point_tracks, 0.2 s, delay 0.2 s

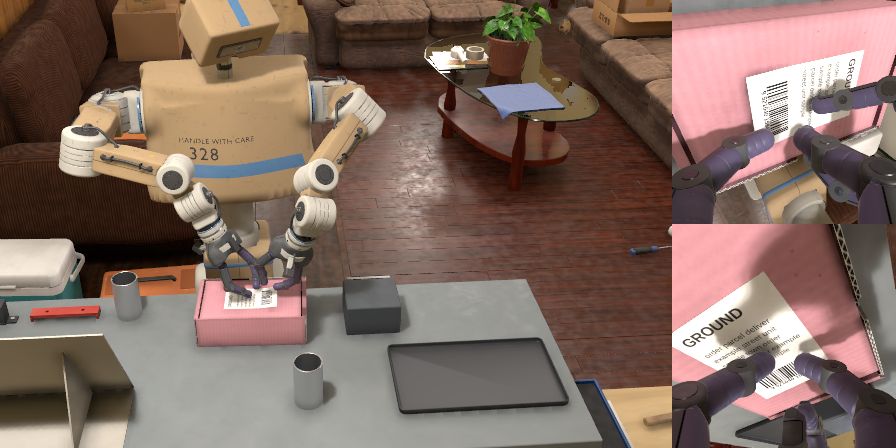R -188 141 1786, 47 79 39, 49 -60 64, 13, tips 0 -14 145, 0 15 147. L -140 128 1762, -42 63 65, -90 -34 -25, 13, tips 0 15 146, 0 -15 147. Base. Camera 1142, 0 -85 -52
0: (221.5, 244.5, 1.739)
1: (245.6, 291.9, 1.775)
2: (253.8, 282.3, 1.796)
3: (0.000, -0.014, 0.145)
4: (0.000, 0.015, 0.147)
10: (291.9, 247.7, 1.684)
11: (263.6, 279.2, 1.758)
12: (277.5, 284.0, 1.766)
13: (0.000, 0.015, 0.146)
14: (0.000, -0.015, 0.147)
base: (0.000, 0.000, 0.000)

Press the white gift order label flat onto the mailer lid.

0: (223.4, 242.2, 1.734)
1: (245.3, 292.1, 1.767)
2: (257.6, 277.5, 1.798)
3: (0.000, -0.030, 0.149)
10: (304.5, 239.2, 1.677)
11: (264.0, 268.4, 1.741)
12: (299.6, 280.0, 1.765)
13: (0.000, 0.044, 0.146)
14: (0.000, -0.044, 0.147)
